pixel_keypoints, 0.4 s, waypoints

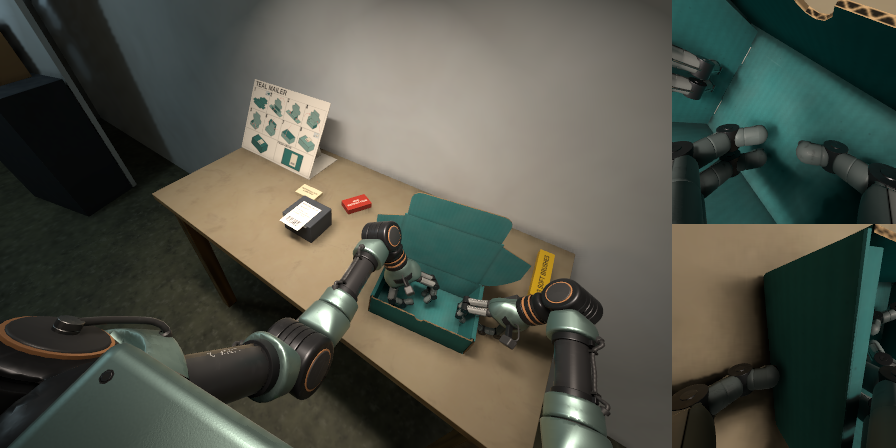R 330 249 711, -48 43 77, -76 -65 -11, 19, tips 0 -13 125, 12 24 130, -12 23 132. L 219 208 748, 49 77 42, -87 43 23, 24, tips 0 19 126, 12 -22 130, -12 -22 131. Base. Camera 694, 0 -70 -71

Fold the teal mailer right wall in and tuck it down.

R659624522631652515623645524t500500500i500493497m500488494 L559576523568628521589616515t500516506i500499500m500500500 B500500500
